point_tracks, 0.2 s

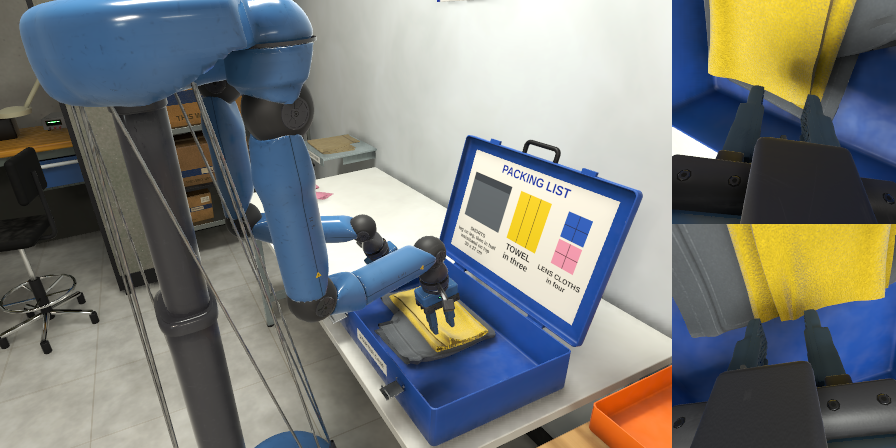R 267 253 1170, 24 84 48, 91 -37 19, 36. L 183 167 1362, 50 70 51, -80 60 -4, 36. Base. Camera 850, -7 -90 -43
0: (434.4, 286.1, 1.113)
1: (431.2, 327.7, 1.165)
2: (450.4, 318.6, 1.176)
10: (378.9, 252.8, 1.301)
11: (389.9, 285.7, 1.361)
12: (404.9, 274.1, 1.363)
base: (0.000, 0.000, 0.000)

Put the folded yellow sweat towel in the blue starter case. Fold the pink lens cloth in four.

0: (432.5, 282.5, 1.107)
1: (429.2, 324.5, 1.159)
2: (449.5, 314.9, 1.170)
10: (378.9, 248.4, 1.295)
11: (388.7, 282.4, 1.354)
12: (404.8, 270.4, 1.358)
